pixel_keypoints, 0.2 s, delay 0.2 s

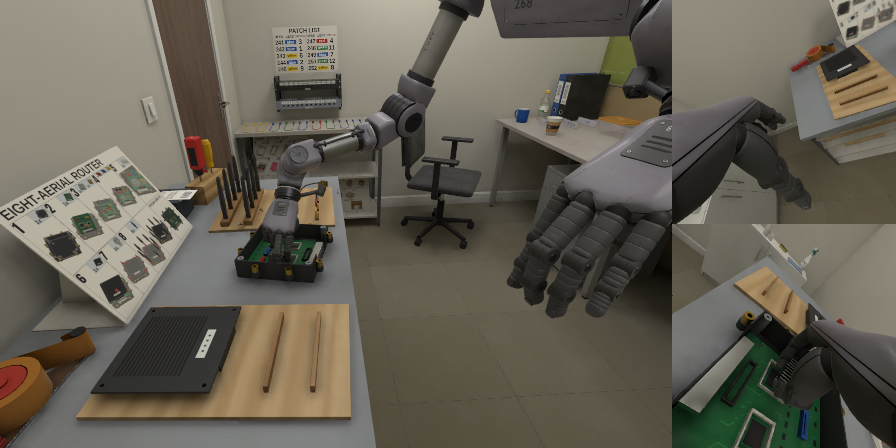R -122 79 869, -6 92 39, -12 38 -92, 23, tips 14 30 122, 22 58 122, 5 78 126, -12 43 56, -28 40 51. L 222 41 319, 3 88 47, 95 -17 26, 96, tips 15 12 123, 26 -106 124, 5 -106 125, -16 -106 122, -40 -102 103. Base. Camera 1366, -3 -88 -47

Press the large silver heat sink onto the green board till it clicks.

R450479498451541492449550508t504527489i499495498m500473491r500500500l500500500 L788371500787547500691586500t500500500i500500500m500500500l500500500 B500500500
